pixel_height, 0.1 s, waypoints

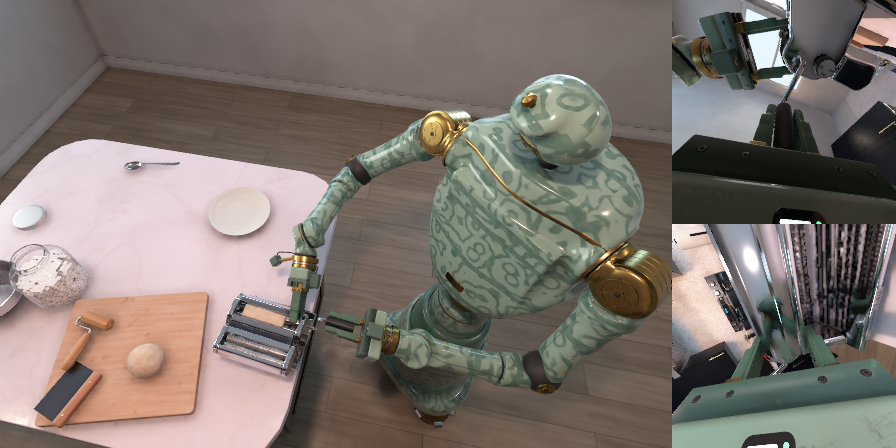R -85 928 382, -13 46 -88, 13 89 44, 54. L 6 869 343, -96 -18 22, -25 11 -96, 23. Camera 1017, 1 81 59, 100 -2 0

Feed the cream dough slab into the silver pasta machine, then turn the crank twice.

R295317079506501498475 L326342132566491479489
